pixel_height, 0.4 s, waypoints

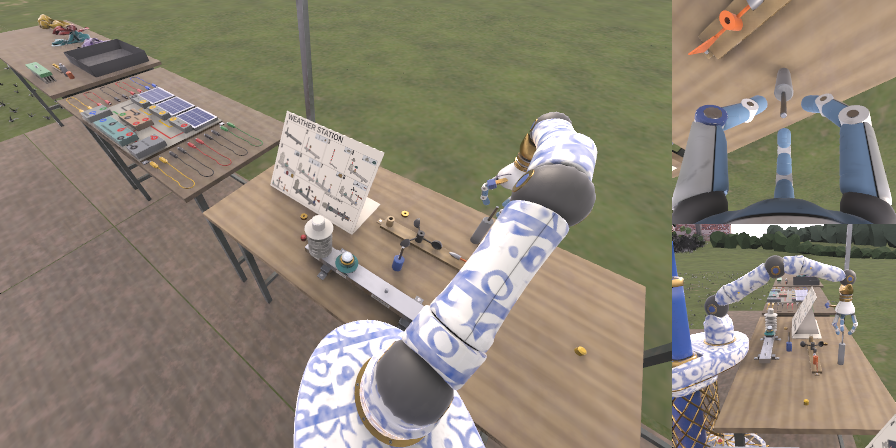R 487 580 552, 0 100 0, 16 0 99, 46, tips 0 -31 147, 27 16 146, -27 16 147. Base. Head -14 50. Camera 756, 0 77 64, 100 0 0

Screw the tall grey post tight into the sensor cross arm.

R487221103500500500499t500499499i500500500m500500500 E501500
